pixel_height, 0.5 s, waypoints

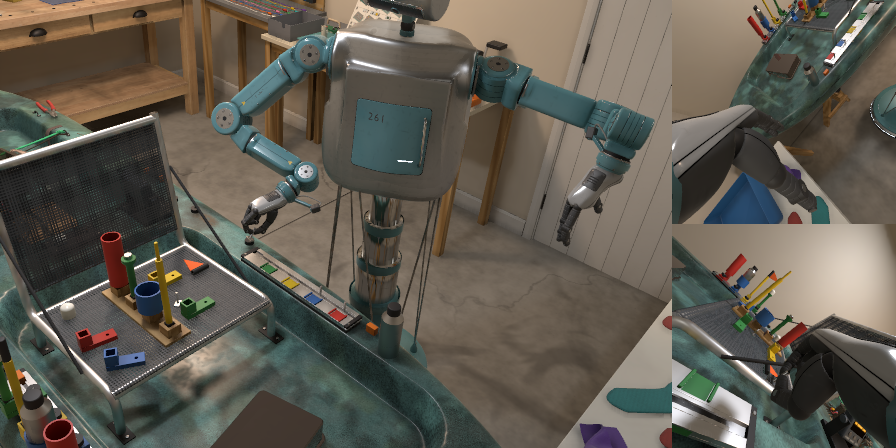R -169 986 1404, -41 88 -23, -70 -47 -54, 0, tips 18 36 106, 19 53 108, 7 45 63. L 570 711 1119, 25 95 18, 76 -30 57, 96, tips 15 12 123, 21 -106 124, 4 -106 125. Base. Camera 1066, 4 55 83, 100 -6 0

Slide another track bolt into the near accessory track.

R257244031495480510501t501503499i500496498m500500500 L580222355
